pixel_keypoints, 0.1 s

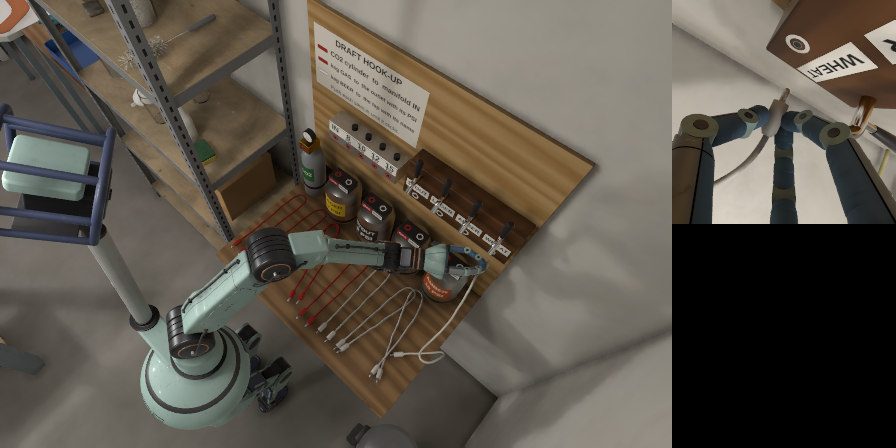R 387 112 1130, 98 10 -16, -8 -56 -83, 7, tips 0 -23 145, 6 1 146, -4 2 146. Base. Camera 1444, 0 -49 -87

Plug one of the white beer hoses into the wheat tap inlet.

R597553500640566506643555494t500520491i472486476m527484476 B500500500
